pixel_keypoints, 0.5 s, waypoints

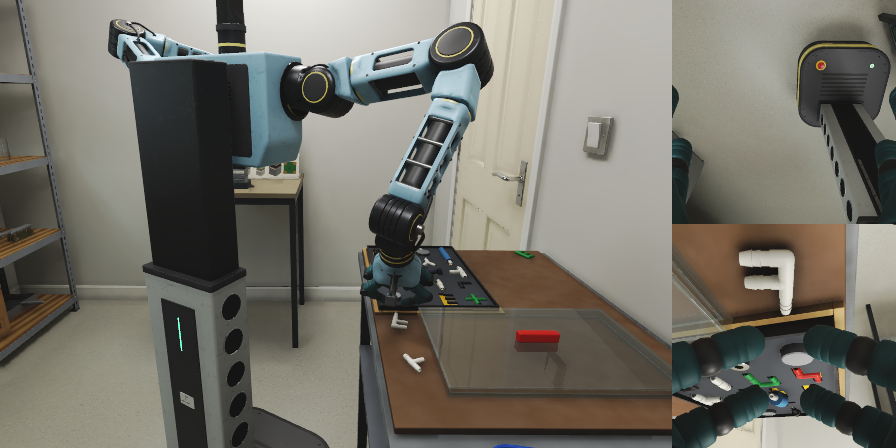R 119 144 816, 11 68 73, -97 -8 22, 17, tips 19 -16 109, 19 17 109, -19 16 109, -19 -16 109. L -334 -283 1412, -1 96 28, 87 15 -48, 112, tips 19 66 131, 19 -66 131, -19 -66 131, -19 66 131. Base. Camera 430, 1 -96 -29

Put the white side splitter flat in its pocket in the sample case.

R558570545570624539549621541t500500500i500500500m500500500r500500500 L398318500415375500386371500 B500500500
